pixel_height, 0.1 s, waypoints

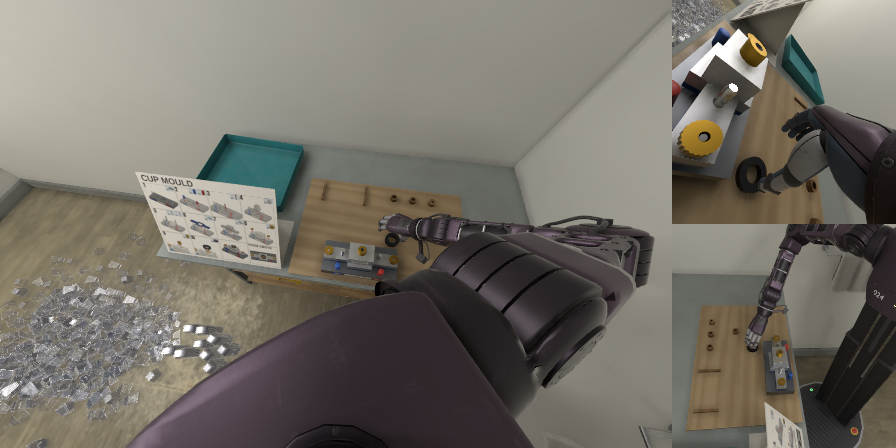R 184 677 321, 2 98 20, -86 -8 50, 68, tips 13 -1 105, 18 80 106, 3 79 106, -10 80 102, -23 81 89. Base. Head -28 62. Camera 768, 0 88 47, 100 0 0

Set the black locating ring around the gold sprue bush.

R393235051479497502499t500500500i500500500m500499500r500499501l500499500 B500500500 E504500
